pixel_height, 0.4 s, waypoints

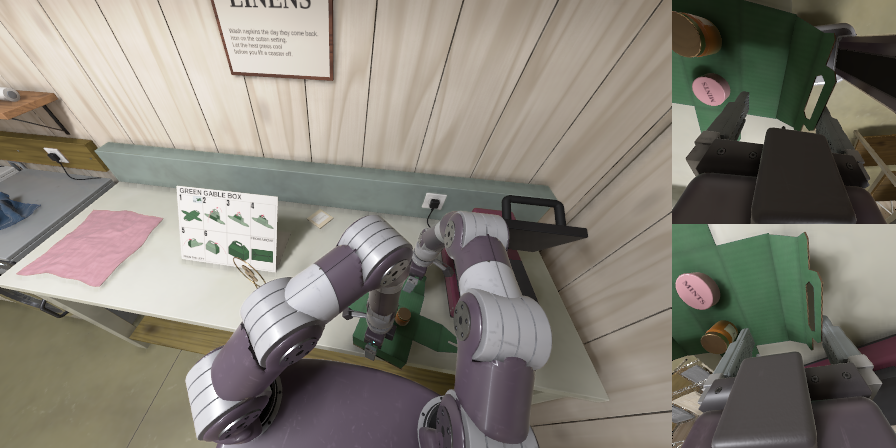R 274 784 456, -4 100 3, 44 -1 90, 94. L 122 784 243, 5 100 -3, -43 -1 -90, 94. Base. Camera 871, 0 74 68, 100 0 0

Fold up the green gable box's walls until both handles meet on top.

R411273054499500500499 L370354052501499499499 B500500500
